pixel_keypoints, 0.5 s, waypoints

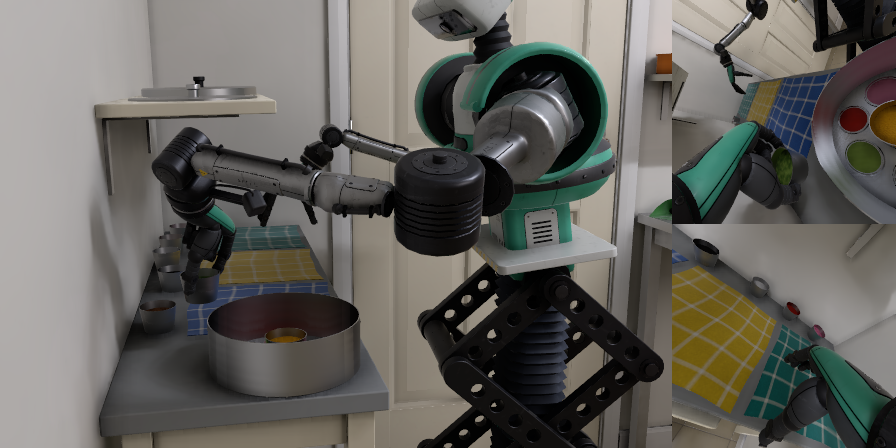R -112 -8 1636, 2 98 21, -100 3 -5, 96, tips 15 -12 123, 21 106 124, 4 106 125, -13 107 122, -28 104 102. L -194 81 1020, -28 91 30, -35 19 -92, 32, tips 15 -14 124, 15 -77 126, 6 -45 62, -10 -43 56, -22 -42 51. Base. Camera 1211, -2 -98 -21

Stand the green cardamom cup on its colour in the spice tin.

R450418500 L409459463383581472395571459t500489499i501511499m500500500r500500500l500500500
